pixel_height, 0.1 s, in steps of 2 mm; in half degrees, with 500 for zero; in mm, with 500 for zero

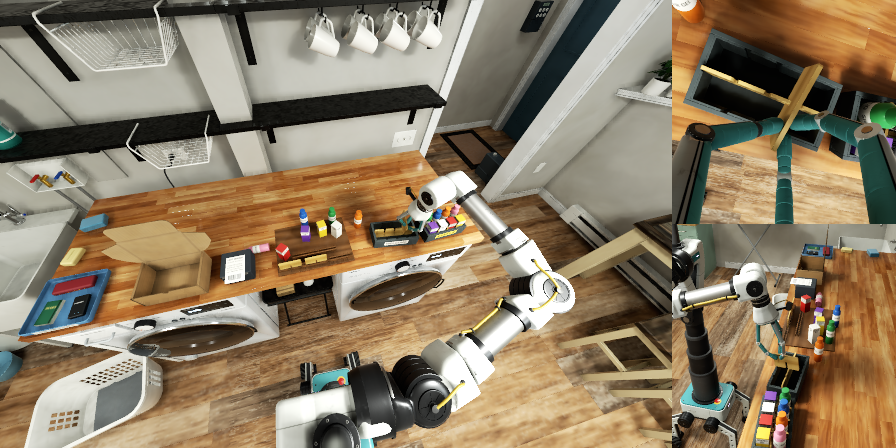R 295 766 564, -2 95 30, 100 2 -2, 7, tips 0 -7 200, 10 6 200, -10 6 200. Camera 1935, 0 80 59, 100 1 0

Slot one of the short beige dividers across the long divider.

R409224579504487498499t500516494i498488497m502488498
